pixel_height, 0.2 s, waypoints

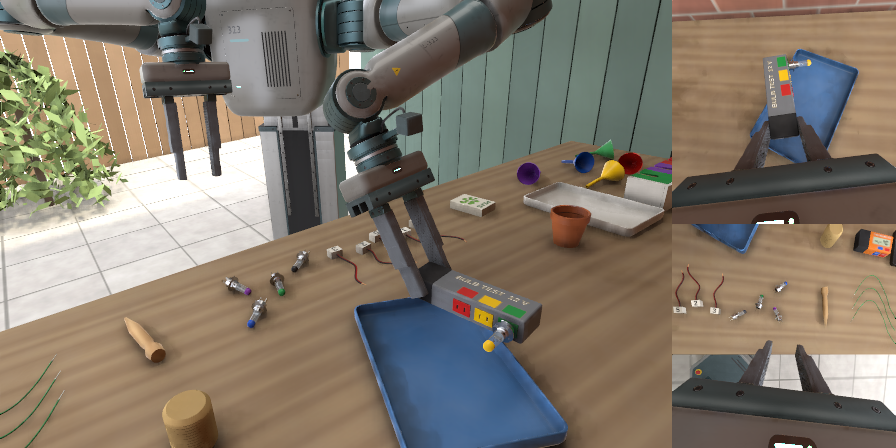R -237 222 728, 2 98 -21, -88 -9 -47, 44. L 106 335 541, 35 87 -36, -72 0 -70, 48. Camera 416, -2 41 91, 100 6 0

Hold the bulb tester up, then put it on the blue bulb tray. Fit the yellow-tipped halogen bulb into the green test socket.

R198170194 L428288070500526500490
